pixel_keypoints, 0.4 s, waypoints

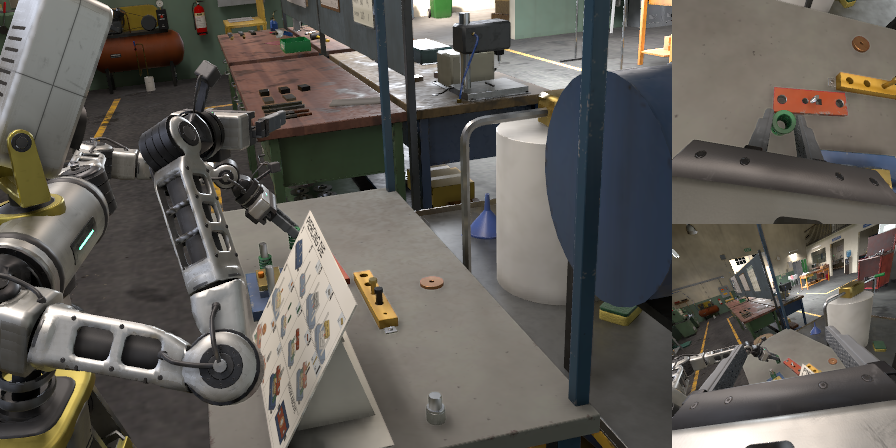R -142 -164 1072, 33 -31 89, 94 8 -32, 110. L -102 13 1659, 72 62 32, 11 35 -93, 30. Base. Camera 703, -9 -93 -37

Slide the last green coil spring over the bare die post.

R369362500 L402447422436512406443501401 B500500500
